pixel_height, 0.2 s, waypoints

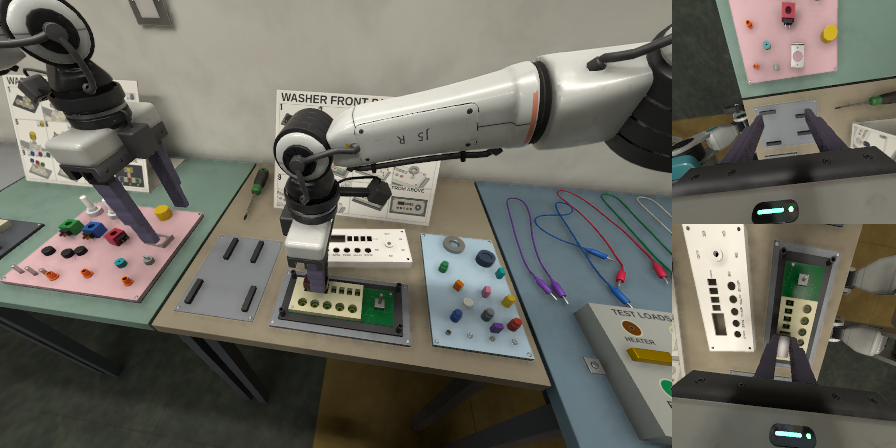R -29 398 263, 0 100 0, -14 0 -99, 20. L -289 304 323, 0 100 0, 14 0 99, 77. Base. Camera 452, 0 70 71, 100 0 0

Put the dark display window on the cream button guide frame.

R319279048500499500496 L164216148500500500500 B500500500
